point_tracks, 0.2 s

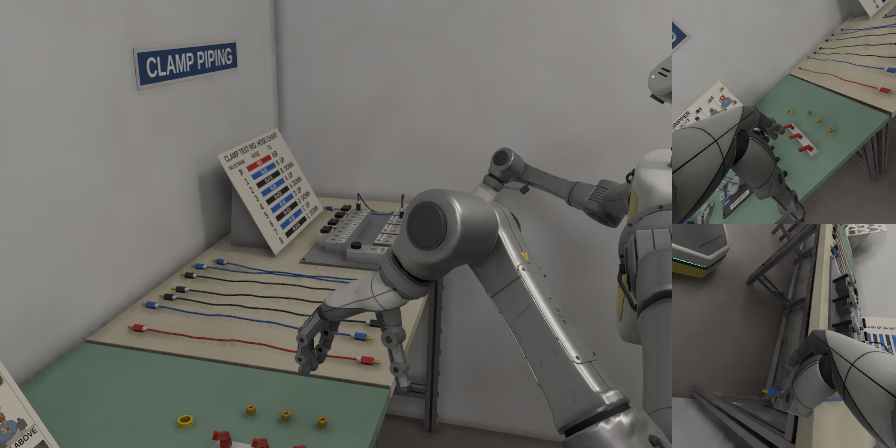R 415 18 1933, -18 71 68, -65 44 -62, 12, tips 15 31 134, 17 71 135, 7 47 80, -11 43 71. L 29 178 776, 1 95 32, 89 13 -43, 104, tips 9 10 133, 25 -112 135, 7 -113 135, -11 -113 131. Base. Camera 1469, -1 -95 -32
0: (482.6, 200.5, 1.851)
1: (471.9, 226.6, 1.943)
2: (466.5, 231.2, 1.923)
3: (0.015, 0.031, 0.134)
4: (0.017, 0.071, 0.135)
5: (0.007, 0.047, 0.080)
6: (-0.011, 0.043, 0.071)
10: (358.7, 277.8, 0.738)
11: (405.8, 378.7, 0.750)
12: (314.9, 355.8, 0.803)
13: (0.009, 0.010, 0.133)
14: (0.025, -0.112, 0.135)
15: (0.007, -0.113, 0.135)
16: (-0.011, -0.113, 0.131)
base: (0.000, 0.000, 0.000)

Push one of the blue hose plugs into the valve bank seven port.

0: (479.1, 205.5, 1.864)
1: (468.7, 230.8, 1.957)
2: (463.3, 235.5, 1.938)
6: (-0.011, 0.043, 0.072)
10: (358.2, 278.1, 0.738)
11: (405.4, 378.9, 0.750)
12: (314.6, 356.0, 0.803)
